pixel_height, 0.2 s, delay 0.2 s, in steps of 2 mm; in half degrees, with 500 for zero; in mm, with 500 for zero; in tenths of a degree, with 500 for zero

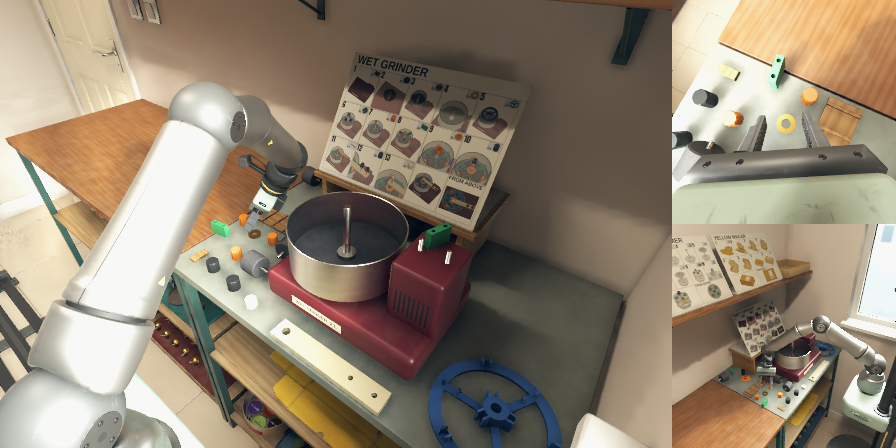R -219 602 817, -52 85 7, 15 1 99, 50. Base. Camera 1494, 0 60 80, 100 0 0

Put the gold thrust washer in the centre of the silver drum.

R251219445501501501500
